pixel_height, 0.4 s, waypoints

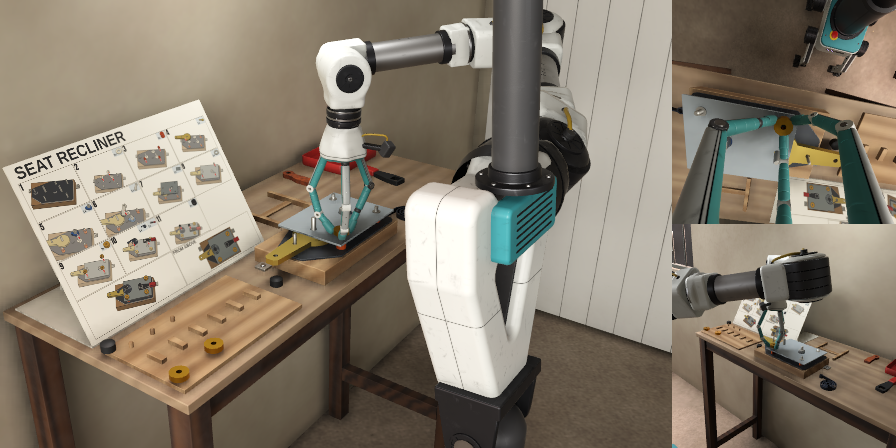R 16 638 1273, -1 100 0, -80 -1 -60, 22, tips 0 -18 199, 15 9 198, -15 9 198. Base. Camera 708, 0 44 90, 100 -1 0

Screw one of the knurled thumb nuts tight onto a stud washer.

R340229071500521500485t500519494i479487491m520483491 B500500500
